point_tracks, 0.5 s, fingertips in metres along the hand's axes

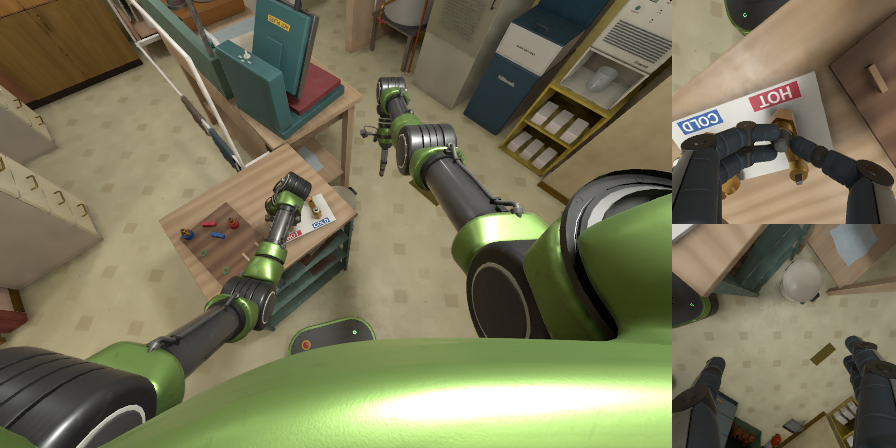R 164 -256 961, -1 35 94, -3 -94 35, 126, tips 0 -75 146, 12 74 147, -12 74 147. L -184 -5 956, 3 43 90, -100 5 0, 10, tips 0 14 129, 12 -12 131, -12 -13 130. Base. Camera 919, 0 -44 -90
0: (385.2, 132.4, 0.848)
1: (380.8, 171.2, 0.935)
2: (377.4, 137.9, 0.986)
3 thumb: (0.000, -0.075, 0.146)
4 index: (0.012, 0.074, 0.147)
5 middle: (-0.012, 0.074, 0.147)
10: (278.0, 205.7, 0.848)
11: (281.3, 222.0, 0.956)
12: (289.3, 221.5, 0.956)
13 thumb: (0.000, 0.014, 0.129)
14 index: (0.012, -0.012, 0.131)
15 middle: (-0.012, -0.013, 0.130)
base: (0.000, 0.000, 0.000)

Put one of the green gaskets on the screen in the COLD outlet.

0: (385.2, 132.3, 0.848)
1: (380.8, 171.2, 0.936)
2: (377.4, 137.9, 0.986)
10: (277.7, 204.6, 0.842)
11: (278.2, 220.9, 0.950)
12: (291.9, 220.8, 0.949)
13 thumb: (0.000, 0.024, 0.129)
14 index: (0.012, -0.023, 0.131)
15 middle: (-0.012, -0.024, 0.130)
